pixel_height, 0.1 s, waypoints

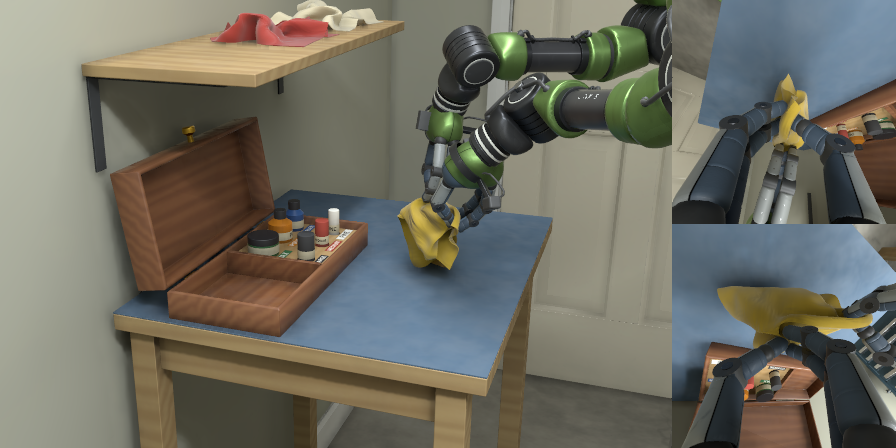R 159 420 1346, -16 96 -24, 20 -20 -96, 0, tips 0 -4 142, 12 7 146, -12 8 145. L 188 431 1252, -10 87 49, -98 0 -20, 0, tips 0 8 146, 12 -4 147, -12 -4 148. Base. Camera 559, 0 33 94, 100 0 0

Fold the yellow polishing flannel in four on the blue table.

R442207120500501500500t500506497i500492497m500493497 L467232111t500481490i500515493m500516492
